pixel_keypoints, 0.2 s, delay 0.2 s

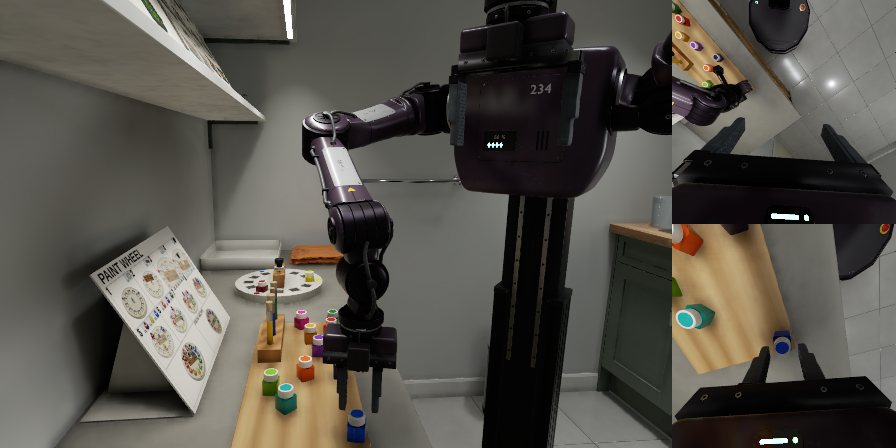R 37 283 657, -1 98 18, 99 3 -12, 40. L 200 -103 481, -1 98 18, 78 12 -61, 110. Base. Camera 470, 1 -98 -18

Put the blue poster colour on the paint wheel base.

R522660502502762502540767501 L678203501731366500616368500 B500500500
